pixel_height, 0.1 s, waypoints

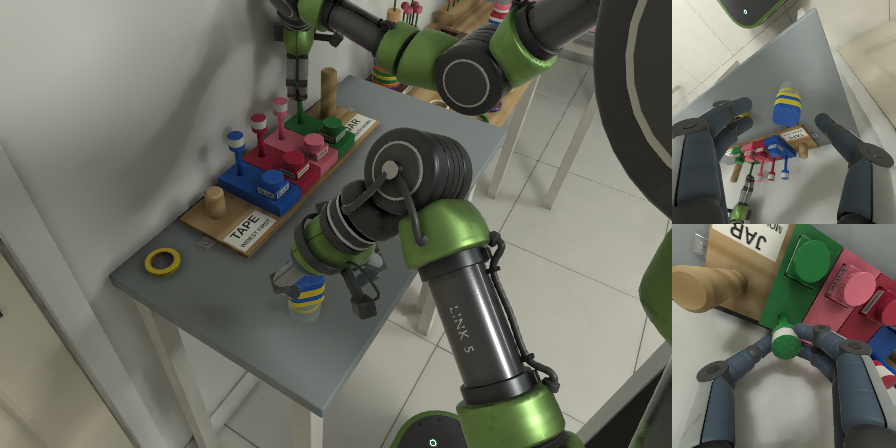R -57 568 921, -2 100 -4, -3 -4 -100, 19, tips 0 -18 144, 12 18 146, -12 17 145. L 5 507 384, -5 95 30, -94 6 -34, 67, tips 0 43 145, 12 -42 146, -12 -41 147. Base. Camera 689, 2 72 69, 100 -3 0

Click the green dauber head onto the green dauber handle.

R298095105499500499486t500528486i500477491m500479491 L324279182500500500501t500500500m500500500 B500500500
